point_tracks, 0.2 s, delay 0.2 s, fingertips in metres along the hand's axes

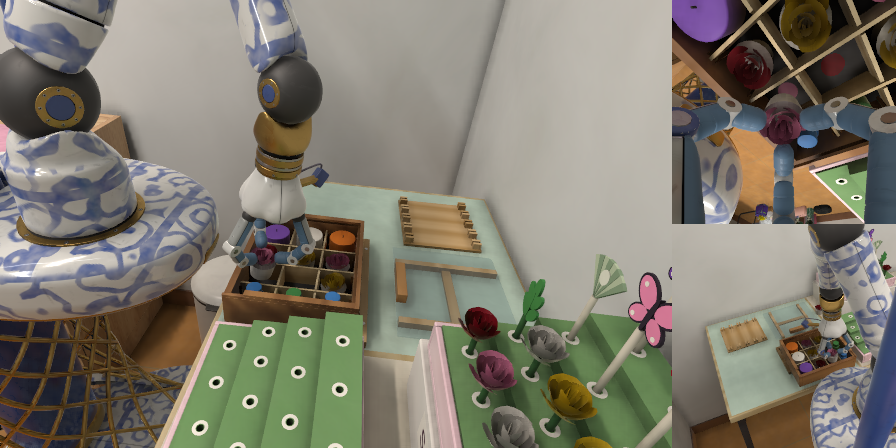R -108 50 592, -22 81 55, 31 59 -74, 31, tips 0 -24 132, 21 11 132, -20 12 132. Base. Camera 1247, 8 -83 -55
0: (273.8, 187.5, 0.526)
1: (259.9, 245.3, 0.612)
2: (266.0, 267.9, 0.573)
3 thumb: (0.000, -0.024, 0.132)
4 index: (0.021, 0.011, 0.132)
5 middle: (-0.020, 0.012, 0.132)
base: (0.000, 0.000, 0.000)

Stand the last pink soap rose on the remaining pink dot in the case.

0: (273.4, 204.3, 0.540)
1: (260.6, 261.7, 0.619)
2: (264.8, 278.0, 0.592)
3 thumb: (0.000, -0.020, 0.130)
4 index: (0.016, 0.008, 0.129)
5 middle: (-0.016, 0.008, 0.129)
